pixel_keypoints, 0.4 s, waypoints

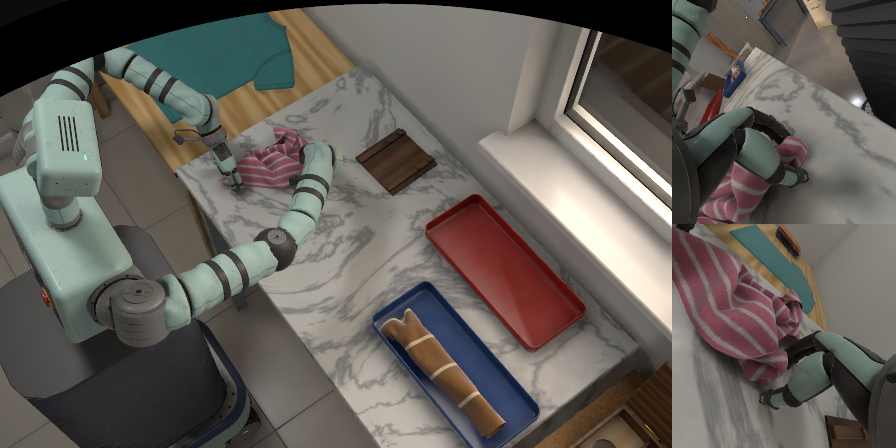R -58 -138 2036, 4 49 87, -25 -84 48, 44, tips 13 9 105, 17 65 105, 4 65 105. L -269 -111 2031, 5 52 85, -59 -67 44, 45, tips 12 -7 105, 18 -65 105, 4 -65 105. Base. Camera 1694, -4 -51 -86

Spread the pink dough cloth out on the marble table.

R473377501479431502474405500t499499500i500492500m500492500 L385391501389426498398442503t501496500i500508500m500508500 B500500500
